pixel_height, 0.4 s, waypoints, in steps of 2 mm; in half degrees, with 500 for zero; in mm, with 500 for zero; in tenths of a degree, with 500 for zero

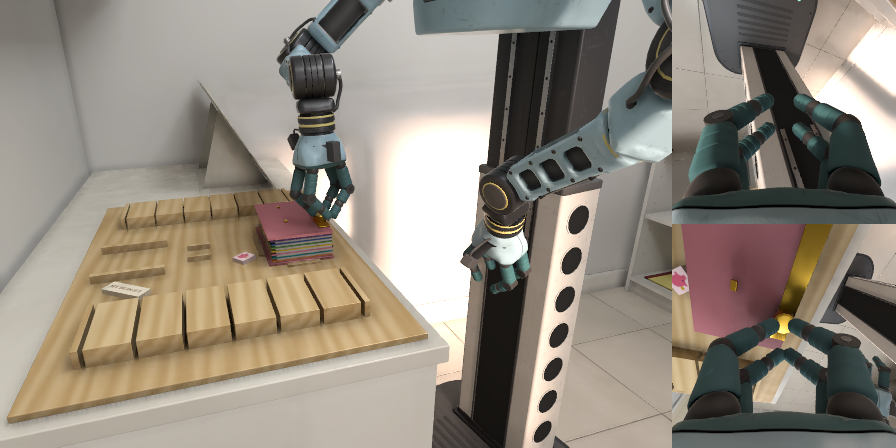R -24 256 763, 6 100 -2, 82 -4 57, 8, tips 19 -12 128, 19 12 129, -19 6 128, -19 -6 127. L 275 380 758, 11 88 45, -62 -29 72, 19, tips 19 18 131, 19 -18 131, -19 -18 131, -19 18 131. Base. Camera 1140, -1 34 94, 100 2 0

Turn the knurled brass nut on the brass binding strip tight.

R323210442500500500530t500487504i500514503m500521503r500479504 L492274380500500500501t500500500i500500500m500500500r500500499 B500500500
